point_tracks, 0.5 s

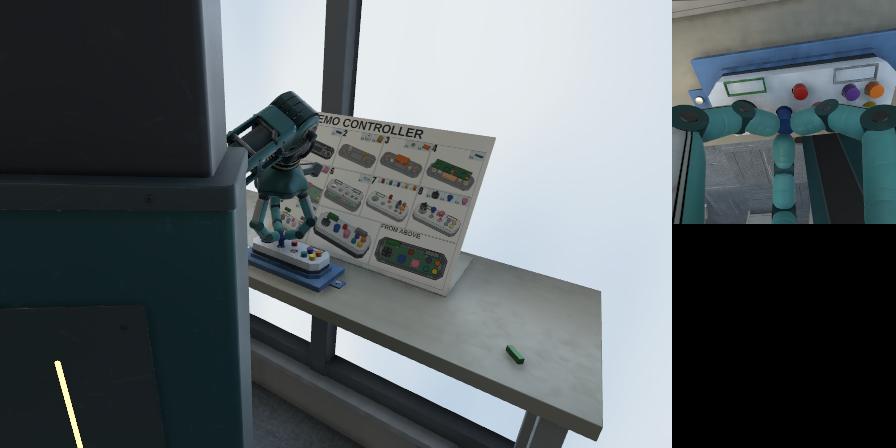R -105 27 744, -6 92 39, 34 38 -86, 12, tips 0 -13 136, 13 8 136, -12 7 137. Base. Camera 376, 6 -92 -38
0: (280.5, 176.3, 0.697)
1: (278.1, 233.9, 0.758)
2: (281.7, 240.9, 0.730)
3: (0.000, -0.013, 0.136)
4: (0.013, 0.008, 0.136)
5: (-0.012, 0.007, 0.137)
base: (0.000, 0.000, 0.000)

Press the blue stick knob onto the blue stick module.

0: (280.6, 178.7, 0.699)
1: (278.8, 237.3, 0.754)
2: (281.1, 241.7, 0.737)
3: (0.000, -0.009, 0.134)
4: (0.004, 0.003, 0.130)
5: (-0.003, 0.002, 0.129)
